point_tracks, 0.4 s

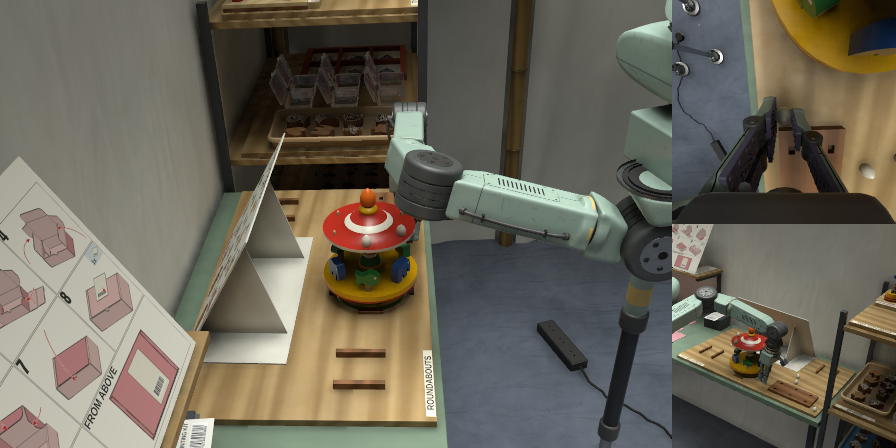R 159 12 1578, 3 93 38, -99 -1 11, 16. Base. Camera 916, -6 -85 -53
0: (408.5, 176.1, 1.532)
1: (416.5, 228.7, 1.576)
2: (399.9, 228.5, 1.580)
base: (0.000, 0.000, 0.000)

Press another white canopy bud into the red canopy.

0: (410.0, 143.7, 1.469)
1: (413.7, 200.0, 1.511)
2: (400.7, 197.6, 1.524)
